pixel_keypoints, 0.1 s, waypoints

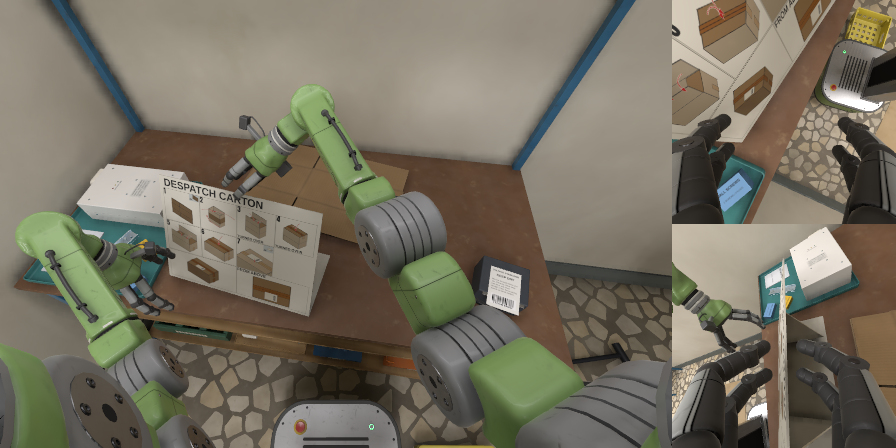R -223 -89 707, -72 49 50, 26 -48 84, 28, tips 18 -22 146, 18 22 146, -18 22 146, -18 -22 146. L -412 138 738, 30 47 83, 27 79 -55, 119, tips 18 68 147, 18 -67 147, -18 -67 147, -18 67 147. Base. Head 0 55. Camera 817, 0 -57 -82

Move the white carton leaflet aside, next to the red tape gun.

R434402508397453511406443503t500501500i500499500m500499500r500501500 L284557500326628497329546502t500500499i500500500m500500500r500500500 B501500501
